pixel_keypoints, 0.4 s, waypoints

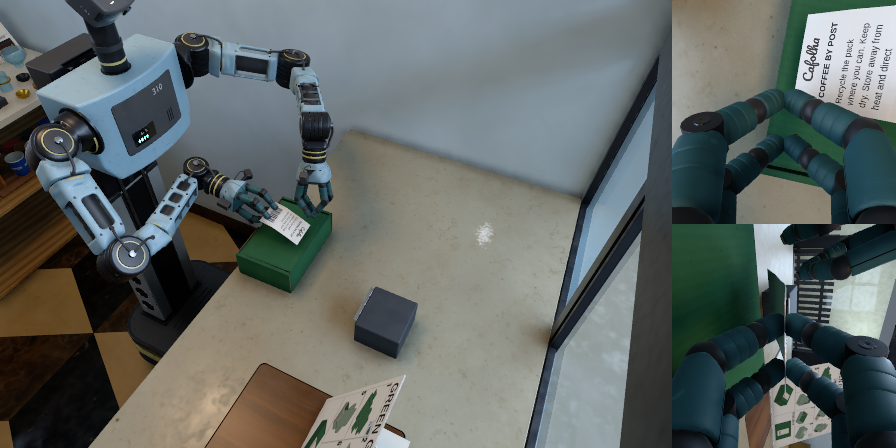R -172 -29 1235, 88 47 -11, 22 -58 -78, 0, tips 19 -5 130, 19 6 130, -19 7 130, -19 -5 130. L -59 -34 1243, -3 92 39, -96 -13 24, 0, tips 19 6 130, 19 -7 131, -19 -6 130, -19 7 130. Base. Camera 1024, 0 -68 -73

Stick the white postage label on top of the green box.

R394459513432496519433490519t500508496i500485491m500486492r500513494 L466441485459508480467509482t500499499i500503498m500503499r500497499 B500500500
